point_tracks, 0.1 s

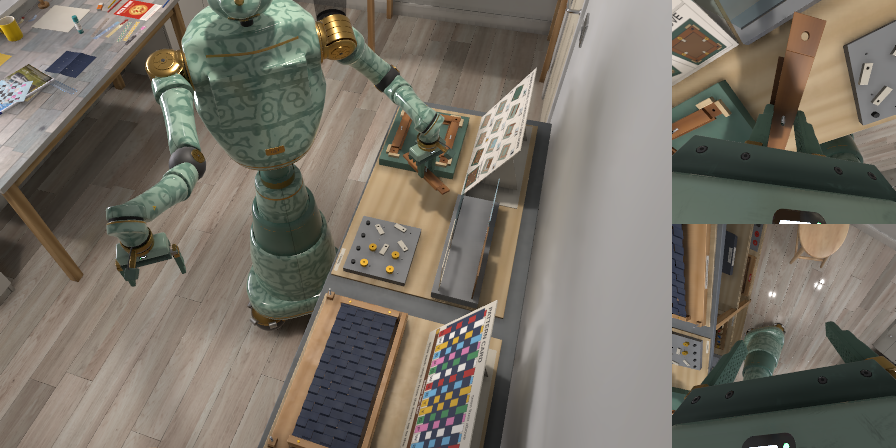R -428 120 1347, 6 61 79, -96 25 -11, 110. L 295 -174 1842, 8 61 79, -84 46 -27, 29. Base. Camera 1510, -6 -62 -79
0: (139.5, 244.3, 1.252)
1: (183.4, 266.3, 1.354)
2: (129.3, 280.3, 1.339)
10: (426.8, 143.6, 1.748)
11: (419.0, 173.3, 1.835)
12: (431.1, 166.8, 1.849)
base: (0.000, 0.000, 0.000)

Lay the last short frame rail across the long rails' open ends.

0: (139.4, 244.2, 1.252)
1: (183.3, 266.3, 1.354)
2: (129.2, 280.3, 1.339)
10: (424.7, 131.8, 1.792)
11: (419.1, 161.3, 1.879)
12: (426.5, 154.5, 1.895)
